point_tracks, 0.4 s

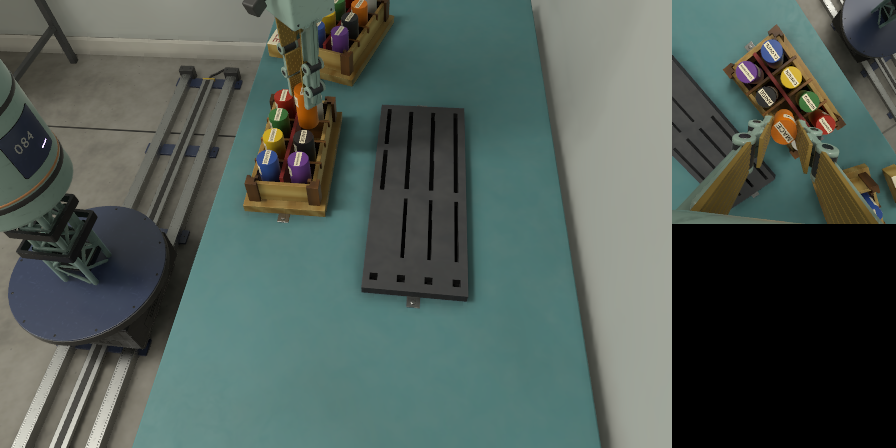R -59 -251 941, 5 58 81, -61 -63 48, 37. Camera 775, -5 -57 -82
0: (295.7, 29.7, 0.843)
1: (312.3, 95.1, 0.927)
2: (294.4, 79.6, 0.955)

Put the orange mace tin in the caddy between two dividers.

0: (298.4, 50.9, 0.877)
1: (313.3, 111.4, 0.962)
2: (297.6, 97.4, 0.987)
